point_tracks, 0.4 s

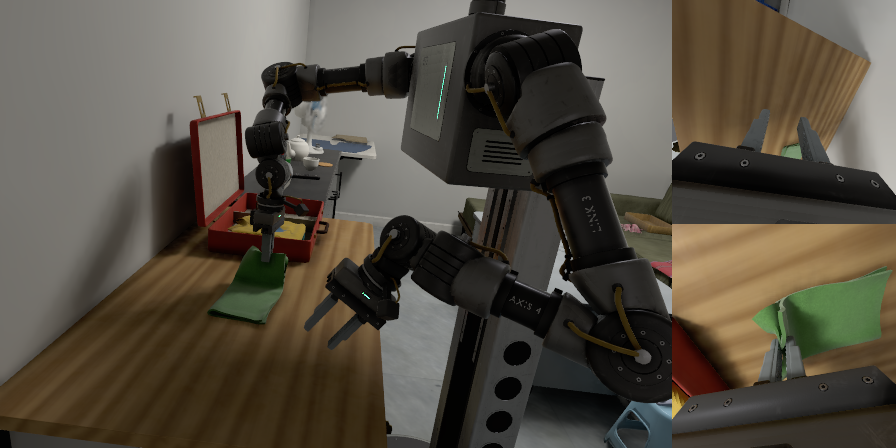R -172 80 1122, -11 97 24, -15 22 -96, 8. L -22 178 744, -65 71 27, -75 -64 -15, 40. Base. Camera 520, 10 -95 -31
0: (269.4, 208.0, 1.093)
1: (267.5, 253.4, 1.135)
2: (264.2, 256.6, 1.108)
10: (370.9, 282.0, 0.712)
11: (308.0, 320.0, 0.739)
12: (335.5, 341.8, 0.748)
base: (0.000, 0.000, 0.000)

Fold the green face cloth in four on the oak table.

0: (263.7, 207.0, 1.043)
1: (263.1, 252.9, 1.093)
2: (259.8, 256.8, 1.069)
10: (370.9, 282.1, 0.711)
11: (308.0, 320.1, 0.739)
12: (335.5, 342.0, 0.748)
